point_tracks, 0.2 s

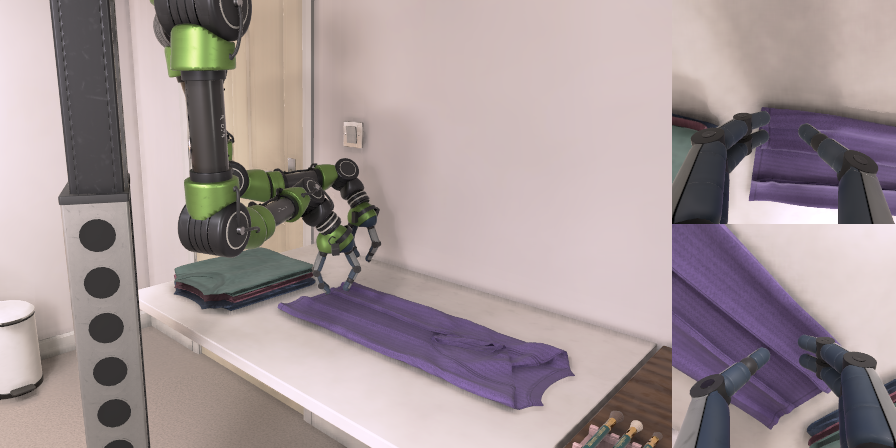R 1 151 1387, 3 97 24, -99 5 -9, 31, tips 0 -24 145, 12 24 147, -12 24 146. L 73 88 1625, -1 97 24, 77 16 -61, 31, tips 0 25 146, 12 -23 147, -12 -24 147. Base. Camera 590, 1 -97 -25
0: (334.1, 237.3, 1.358)
1: (345.8, 284.0, 1.389)
2: (325.2, 285.3, 1.384)
3: (0.000, -0.024, 0.145)
4: (0.012, 0.024, 0.147)
5: (-0.012, 0.024, 0.146)
10: (361.4, 212.9, 1.596)
11: (367.7, 255.5, 1.609)
12: (353.4, 252.0, 1.641)
13: (0.000, 0.025, 0.146)
14: (0.012, -0.023, 0.147)
15: (-0.012, -0.024, 0.147)
base: (0.000, 0.000, 0.000)

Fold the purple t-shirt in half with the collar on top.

0: (320.7, 238.7, 1.382)
1: (331.7, 284.5, 1.415)
2: (311.4, 285.6, 1.408)
10: (357.2, 218.0, 1.592)
11: (363.4, 260.7, 1.605)
12: (349.5, 257.0, 1.638)
13: (0.000, 0.025, 0.145)
14: (0.012, -0.024, 0.147)
